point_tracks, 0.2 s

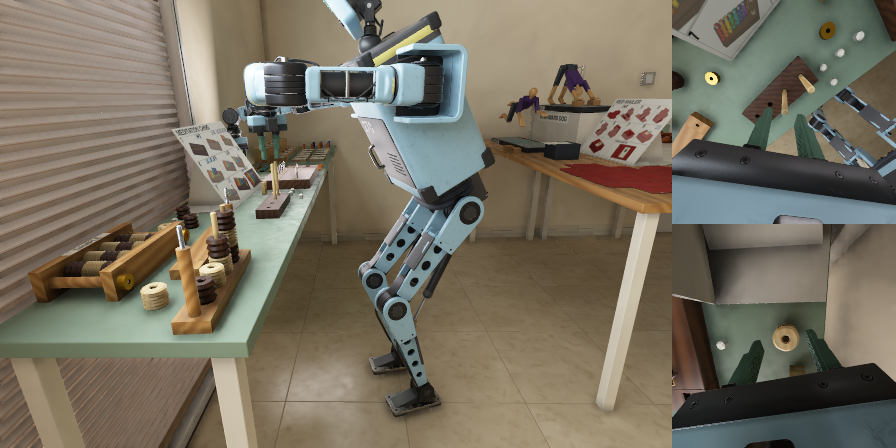R -431 -250 1630, 8 99 13, -99 9 -12, 60. L -206 -217 1178, 4 95 31, 86 -19 47, 32. Base. Camera 1109, -5 -95 -32
0: (233.0, 137.5, 1.615)
1: (245.5, 164.9, 1.635)
2: (226.8, 166.3, 1.626)
10: (265.7, 114.6, 1.140)
11: (277.1, 153.3, 1.190)
12: (261.7, 155.1, 1.166)
base: (0.000, 0.000, 0.000)

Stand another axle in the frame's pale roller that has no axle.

0: (233.5, 142.2, 1.623)
1: (245.9, 169.4, 1.643)
2: (227.3, 170.8, 1.633)
10: (266.3, 120.7, 1.146)
11: (277.6, 159.0, 1.196)
12: (262.3, 160.8, 1.172)
